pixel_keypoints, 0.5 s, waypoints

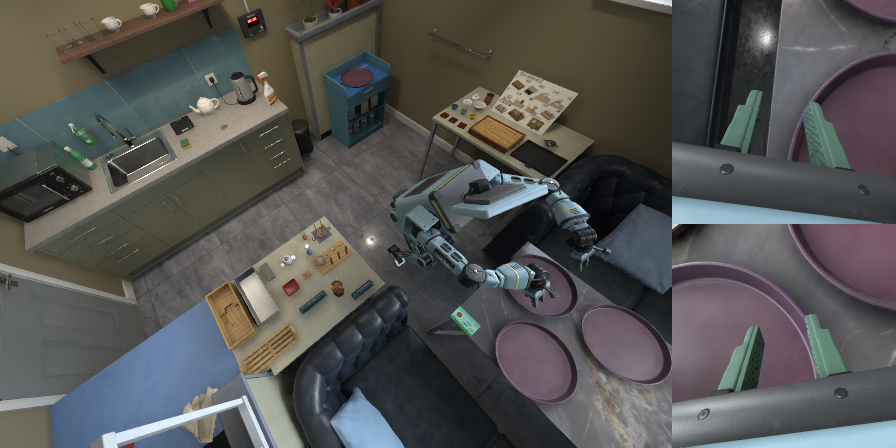R 1037 402 1249, 39 82 42, -83 51 -21, 40. L 1324 229 1311, 39 82 42, -84 50 -20, 40. Base. Camera 2222, -10 -49 -86

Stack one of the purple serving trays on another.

R699590500 L744536500 B651510500
